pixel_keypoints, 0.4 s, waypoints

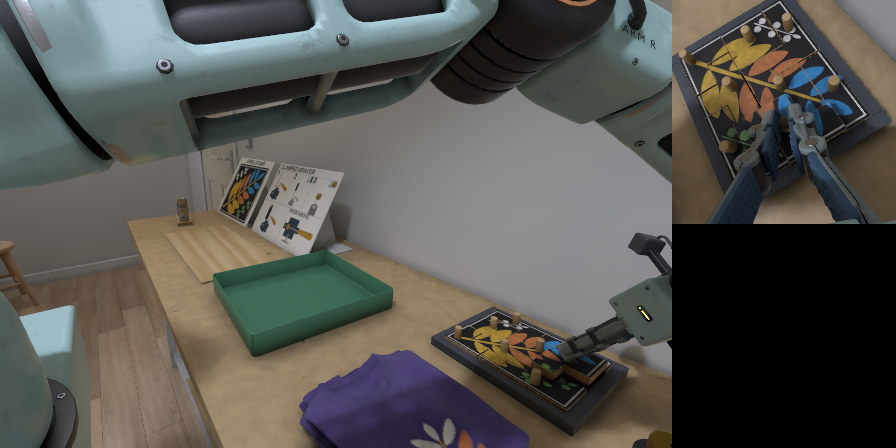R 369 190 502, -17 61 78, 96 -7 27, 10. Base. Camera 385, 0 -96 -27

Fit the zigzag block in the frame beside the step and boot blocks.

R807649507732694508742689503 B500500500
